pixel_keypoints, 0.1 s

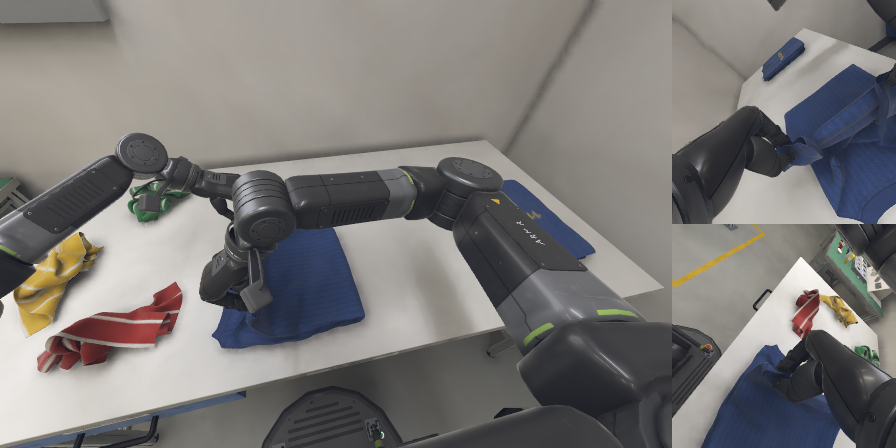R -159 142 431, 14 64 76, -97 25 -3, 2, tips 15 30 124, 21 47 125, 5 47 125, -13 47 122, -28 49 109. L -208 -11 566, 13 63 77, -96 28 -7, 1, tips 15 -33 124, 21 -49 125, 4 -49 126, -12 -47 122, -27 -49 110. Base. Head -12 45. Camera 1364, 1 -67 -74

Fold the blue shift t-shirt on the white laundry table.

R366584530409626523401629525t505536484i498480490m501490494l500500500 L379448522403503519409501518t505463482i498520490m501513493r500500500l500500500 B500500500
